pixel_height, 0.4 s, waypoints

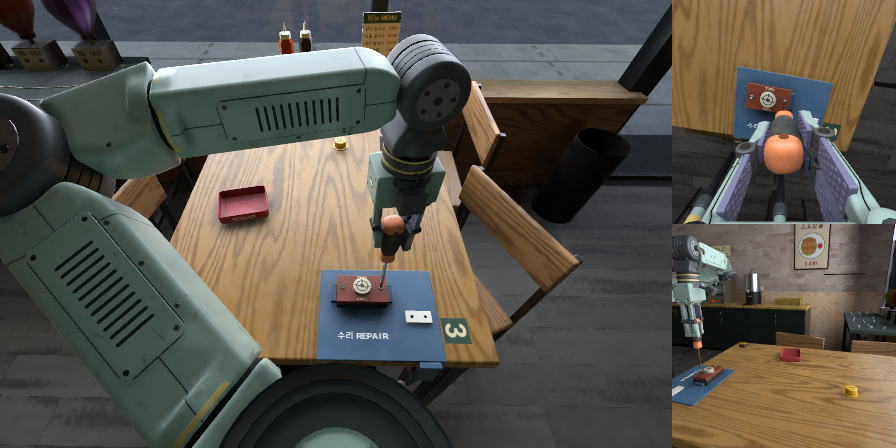R 87 393 308, 0 100 1, 99 0 15, 31. Base. Head 0 50. Camera 597, 0 77 64, 100 0 0

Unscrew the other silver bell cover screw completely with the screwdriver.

R389235203499394499491 B500500500
